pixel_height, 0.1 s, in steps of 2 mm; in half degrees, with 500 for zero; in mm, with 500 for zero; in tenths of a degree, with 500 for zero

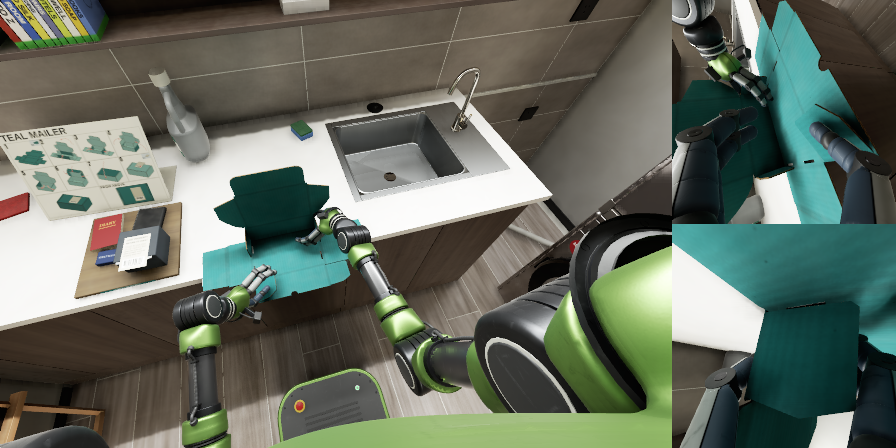R -105 799 525, -75 61 27, -19 19 -96, 54, tips 0 -15 147, 12 56 146, -12 56 146. L -199 770 312, 51 46 73, -27 89 -37, 57, tips 0 37 145, 12 -36 147, -12 -37 147. Base. Camera 1743, 0 83 55, 100 0 0

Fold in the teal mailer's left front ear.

R305226465504501498485t500504499i500496502m500500500 L272281477489500507501t500500500i500500500m500500500 B500500500
